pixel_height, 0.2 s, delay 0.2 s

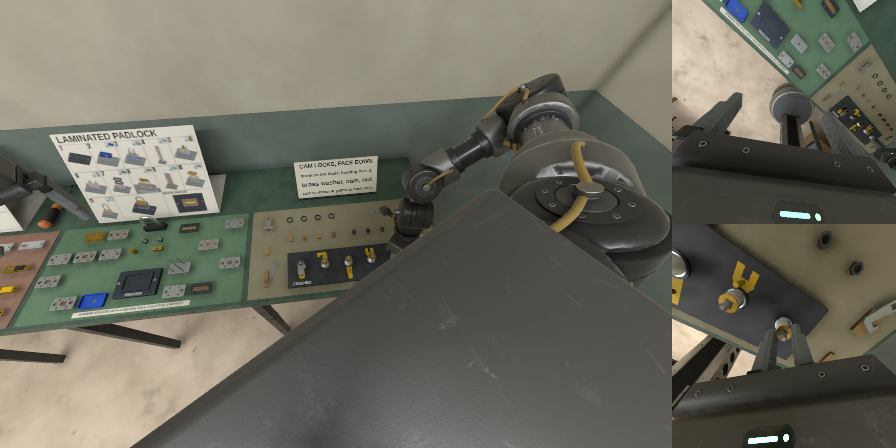R 190 697 337, 0 100 -1, 62 1 78, 20. L -477 338 203, 0 100 0, 81 0 58, 110. Head -36 58. Camera 745, 0 85 53, 100 0 0

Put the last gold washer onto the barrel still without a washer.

R396251047500500500515 L038229406500500500500 E500500
